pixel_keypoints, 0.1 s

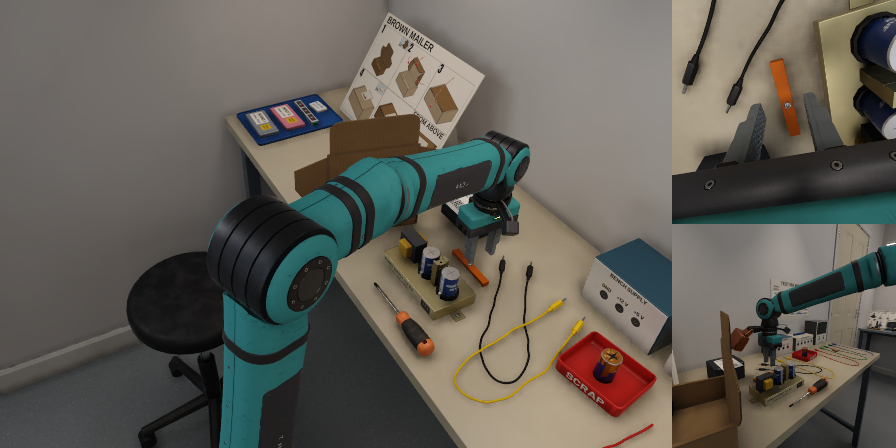R 290 55 1214, 0 76 65, -90 28 -33, 40. Base. Camera 1703, 0 -76 -65

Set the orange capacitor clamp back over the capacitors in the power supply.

R650483514651545512630556514 B500500500
